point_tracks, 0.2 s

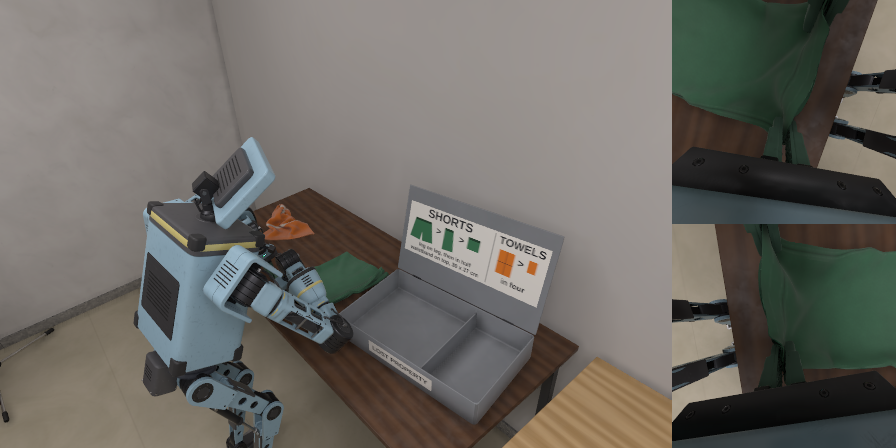R -173 263 1802, -2 63 77, 72 -53 45, 6. L -256 212 1897, 39 84 37, -72 53 -45, 6. Base. Camera 1267, -9 -84 -53
0: (288.4, 274.0, 1.709)
1: (287.7, 293.0, 1.796)
2: (292.9, 288.9, 1.808)
10: (259.2, 250.7, 1.853)
11: (269.8, 276.7, 1.892)
12: (274.8, 273.0, 1.903)
base: (0.000, 0.000, 0.000)

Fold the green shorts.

0: (291.9, 265.5, 1.706)
1: (291.0, 285.0, 1.792)
2: (295.8, 281.4, 1.803)
10: (262.1, 242.9, 1.849)
11: (272.6, 269.3, 1.887)
12: (277.4, 265.8, 1.898)
